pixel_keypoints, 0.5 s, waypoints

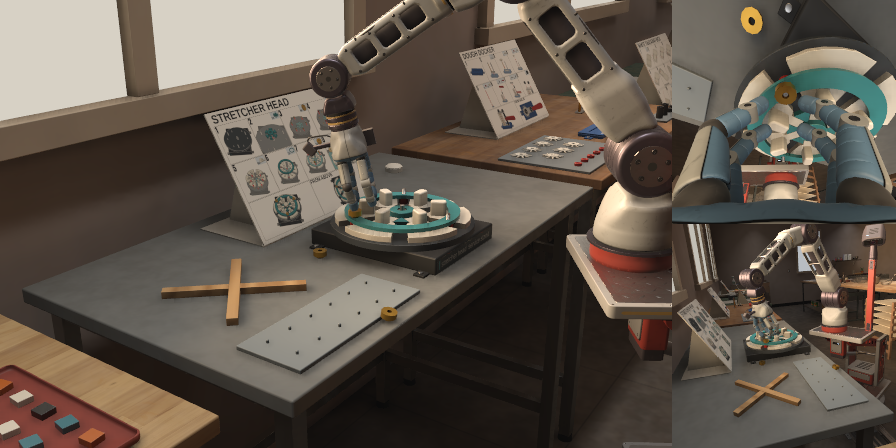R 54 -52 1529, 25 92 31, 7 -33 94, 32, tips 19 -24 147, 18 24 146, -18 23 146, -18 -24 146. Base. Camera 584, -2 -94 -34

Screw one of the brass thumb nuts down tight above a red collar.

R511382505523473503528463499t500500500i500500500m500500500r500500500 B500500500
